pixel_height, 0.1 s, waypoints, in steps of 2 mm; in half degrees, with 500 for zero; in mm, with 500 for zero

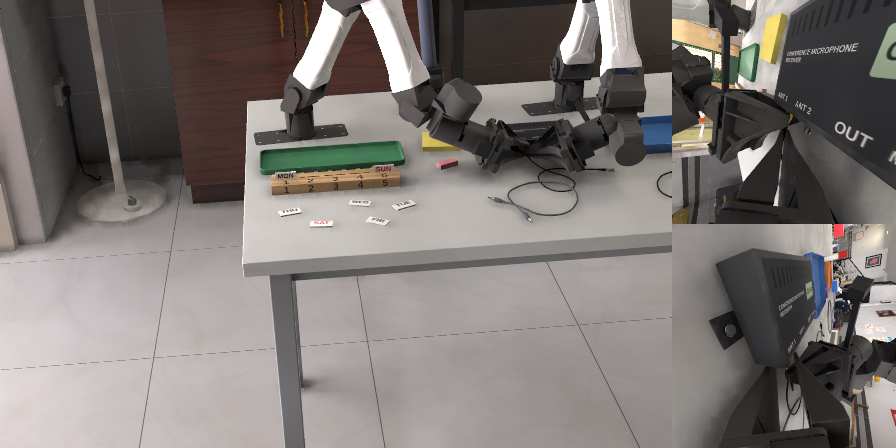R 328 821 1800, 91 42 2, 42 -91 3, 24. L 341 817 1778, -90 44 6, 44 90 4, 4. Camera 1624, -2 48 88, 100 5 0

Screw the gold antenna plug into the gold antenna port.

R519147402499500492479 L529150403499500500496
